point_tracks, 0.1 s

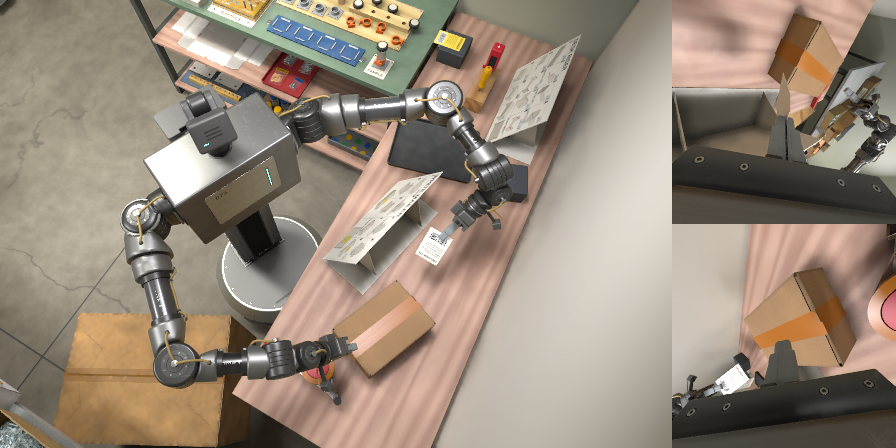R 48 358 1330, 65 8 75, -69 46 55, 0. L 326 36 1389, -58 64 50, -39 32 -86, 0. Base. Camera 2342, -2 -38 -92
0: (323.8, 351.8, 1.240)
1: (354.0, 345.2, 1.324)
2: (349.1, 347.4, 1.335)
10: (471.3, 208.8, 1.328)
11: (441.9, 236.0, 1.380)
12: (443.2, 233.6, 1.398)
base: (0.000, 0.000, 0.000)

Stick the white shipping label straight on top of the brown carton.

0: (323.7, 351.7, 1.239)
1: (354.0, 345.1, 1.324)
2: (349.0, 347.3, 1.335)
10: (463.9, 231.8, 1.312)
11: (431.0, 255.7, 1.359)
12: (432.6, 253.8, 1.376)
